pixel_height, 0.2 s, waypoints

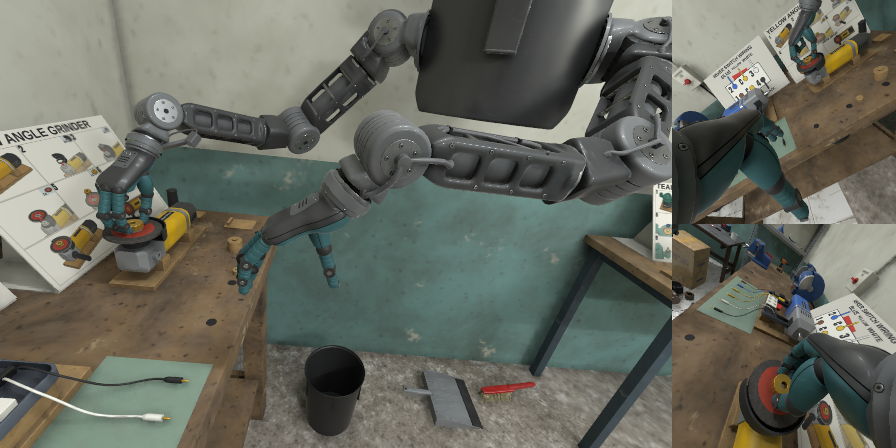R -366 297 549, -2 100 -2, -29 -2 -96, 27, tips 15 26 124, 23 68 125, 5 69 125, -10 42 56. L -36 263 364, 1 100 0, 100 -1 4, 96, tips 15 12 123, 21 -106 124, 4 -106 125, -13 -107 122. Base. Camera 427, 4 43 90, 99 -10 0

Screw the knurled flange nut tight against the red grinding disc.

R132222129498558500485t505536484i498482494m500483494r500500500 L291277164500500500500 B500500500
